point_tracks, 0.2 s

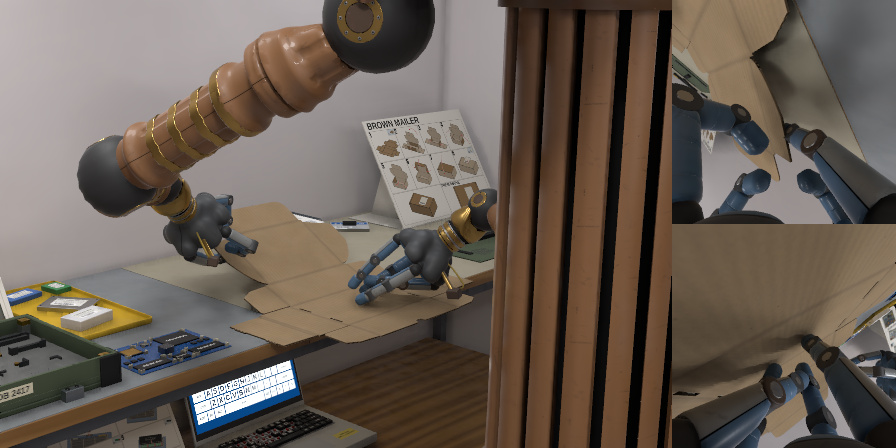R 73 138 2033, -78 59 23, -62 -78 -12, 0, tips 0 28 161, 33 11 190, -1 37 191, -27 10 188. L -225 60 2044, 31 47 83, -28 88 -39, 17, tips 0 3 179, 34 0 132, 0 -34 132, -35 0 132. Base. Camera 1412, 1 -97 -23
0: (419.9, 257.7, 2.006)
1: (374.8, 296.7, 2.035)
2: (368.6, 288.9, 2.032)
3: (0.000, 0.028, 0.161)
4: (0.033, 0.011, 0.190)
5: (-0.001, 0.037, 0.191)
6: (-0.027, 0.010, 0.188)
10: (196.3, 224.7, 1.945)
11: (218.7, 261.4, 2.036)
12: (224.9, 244.7, 2.051)
13: (0.000, 0.003, 0.179)
14: (0.034, 0.000, 0.132)
15: (0.000, -0.034, 0.132)
16: (-0.035, 0.000, 0.132)
base: (0.000, 0.000, 0.000)

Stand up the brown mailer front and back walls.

0: (419.2, 259.6, 2.007)
1: (374.6, 299.1, 2.035)
2: (368.3, 291.4, 2.033)
3: (0.000, 0.030, 0.159)
4: (0.030, 0.002, 0.190)
5: (-0.001, 0.033, 0.190)
6: (-0.035, 0.001, 0.191)
10: (200.6, 207.6, 1.926)
11: (226.7, 245.2, 2.015)
12: (233.2, 229.5, 2.028)
13: (0.000, 0.000, 0.178)
15: (0.000, -0.035, 0.132)
